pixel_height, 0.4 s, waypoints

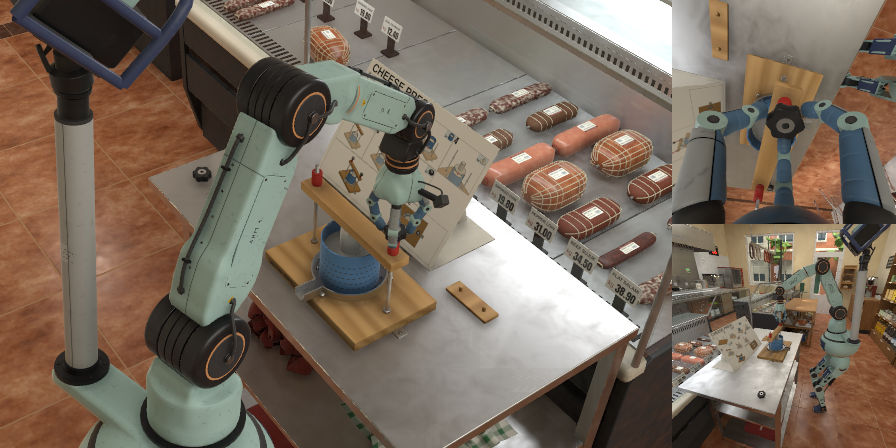R 160 1152 1342, 1 100 -2, -94 0 -35, 44, tips 0 -30 146, 26 16 147, -26 15 147. Base. Camera 1388, 3 65 76, 100 -4 0

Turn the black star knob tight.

R394229236500468500480t500510497i487491495m514492495
